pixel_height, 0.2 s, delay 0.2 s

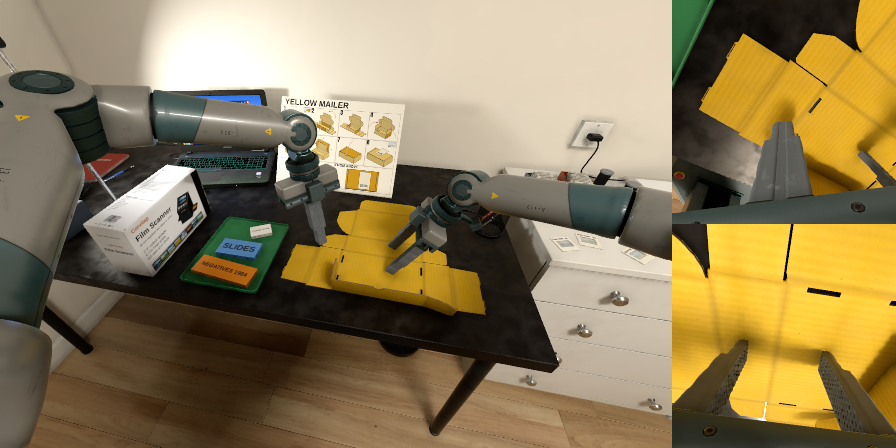R 148 540 512, -47 88 10, -21 0 -98, 78. L -37 466 503, 16 98 -11, 85 -8 52, 0. Base. Head 12 40. Camera 559, 0 64 77, 100 0 0

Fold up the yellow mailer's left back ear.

R391260003500499499501 L314230049518577512501 B500500500 E500500
